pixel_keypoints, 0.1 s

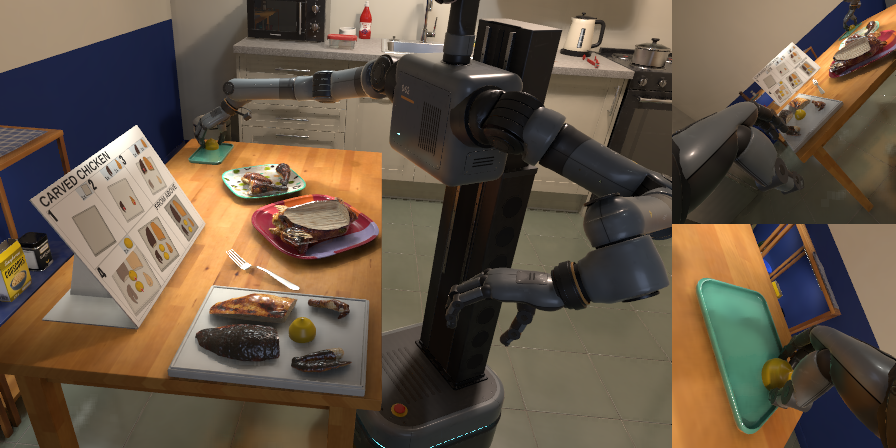R -451 -296 1825, -20 70 69, -89 15 -42, 41, tips 16 18 124, 26 78 125, 6 74 124, -15 70 121. L 223 151 770, -33 77 55, 87 47 -14, 68, tips 17 -4 124, 27 -89 125, 6 -89 124, -16 -89 121. Base. Camera 1411, 5 -88 -48

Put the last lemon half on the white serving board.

R377336500382376498369377501t501511499i499490499m500499500r500499500 L685561500671668500617623500t500500499i500500500m500500500r500500500 B500500500
